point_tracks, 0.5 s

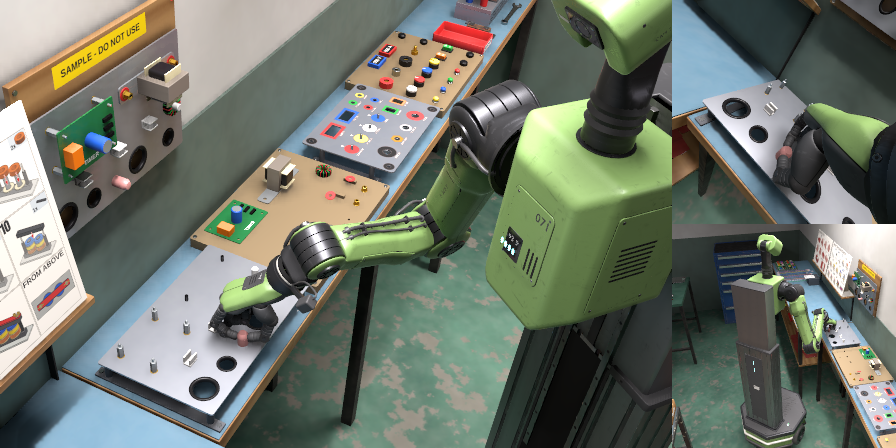R -152 188 1311, -10 80 60, -99 -15 3, 5, tips 18 32 106, 18 60 108, 6 45 63, -10 43 56. Base. Camera 1011, 8 -77 -63
0: (243.8, 283.3, 1.239)
1: (248.8, 340.0, 1.311)
2: (233.5, 337.6, 1.311)
3: (0.018, 0.032, 0.106)
4: (0.018, 0.060, 0.108)
5: (0.006, 0.045, 0.063)
6: (-0.010, 0.043, 0.056)
base: (0.000, 0.000, 0.000)

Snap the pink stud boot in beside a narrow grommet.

0: (243.6, 288.9, 1.246)
1: (247.3, 344.6, 1.318)
2: (235.1, 342.9, 1.318)
3: (0.019, 0.048, 0.098)
4: (0.022, 0.043, 0.098)
6: (-0.010, 0.042, 0.056)
